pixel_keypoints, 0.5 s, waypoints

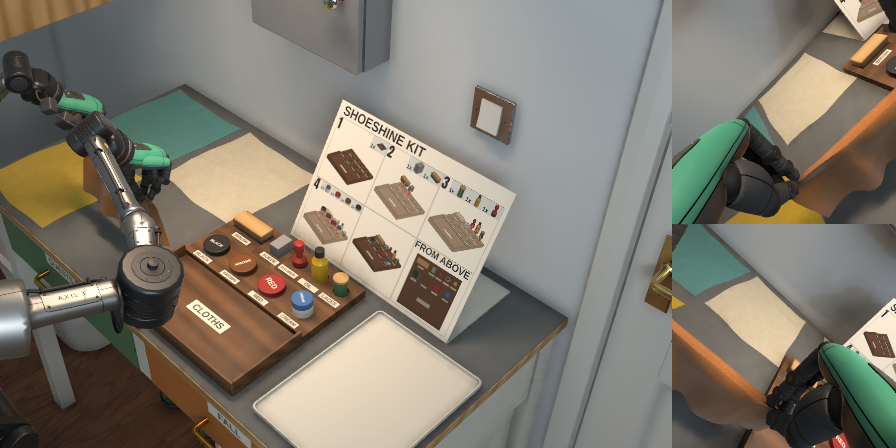R -354 -61 1620, 0 76 65, 63 -51 59, 0, tips 16 30 124, 24 44 123, 6 44 123, -11 43 56, -22 42 51. L -490 -157 1731, -1 77 64, -84 34 -43, 0, tips 15 -36 124, 22 -47 125, 3 -46 123, -10 -43 56, -22 -42 51. Base. Camera 1172, 1 -76 -65

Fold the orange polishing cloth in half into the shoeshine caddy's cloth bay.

R302362494307444494316437494t501525491i495492496m499491495r500500500l501499500 L245295494251375495261371495t503474489i497511495m503508496r499500500l500500500 B500500500
